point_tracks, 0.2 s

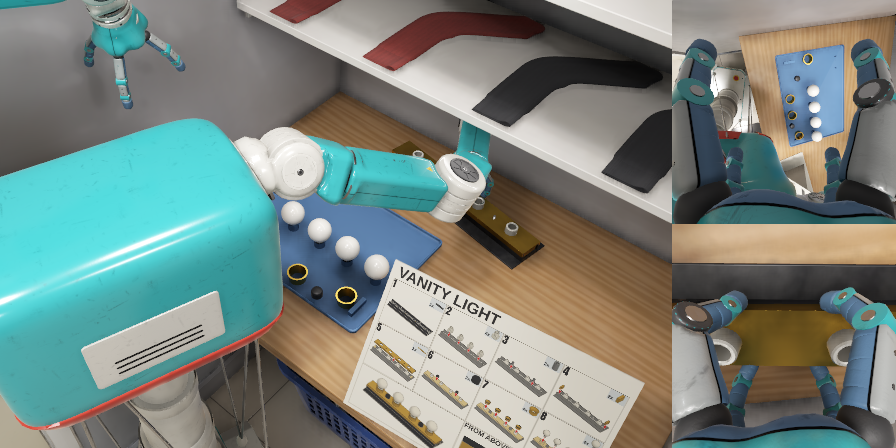R 292 -72 1597, -2 68 73, 10 -73 68, 80, tips 0 -47 123, 47 0 123, 0 46 123, -46 0 123. L -324 -259 1110, -2 36 93, 4 -93 36, 126, tips 0 73 123, 73 0 123, 0 -73 123, -73 0 123. Base. Camera 1157, 2 -68 -73
0: (469.3, 152.8, 1.509)
1: (461.6, 207.3, 1.564)
2: (460.7, 177.1, 1.631)
3: (0.000, -0.047, 0.123)
4: (0.047, 0.000, 0.123)
5: (0.000, 0.046, 0.123)
6: (-0.046, 0.000, 0.123)
10: (112.4, 14.4, 0.998)
11: (139.9, 24.4, 1.136)
12: (126.5, 101.7, 1.083)
13: (0.000, 0.073, 0.123)
14: (0.073, 0.000, 0.123)
15: (0.000, -0.073, 0.123)
16: (-0.073, 0.000, 0.123)
base: (0.000, 0.000, 0.000)

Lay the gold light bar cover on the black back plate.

0: (469.4, 154.2, 1.511)
1: (461.5, 206.3, 1.570)
2: (460.8, 180.5, 1.628)
3: (0.000, -0.029, 0.120)
4: (0.019, -0.001, 0.117)
5: (0.002, 0.018, 0.117)
6: (-0.020, -0.001, 0.118)
10: (112.2, 14.4, 0.998)
11: (139.8, 24.4, 1.136)
12: (126.3, 101.7, 1.083)
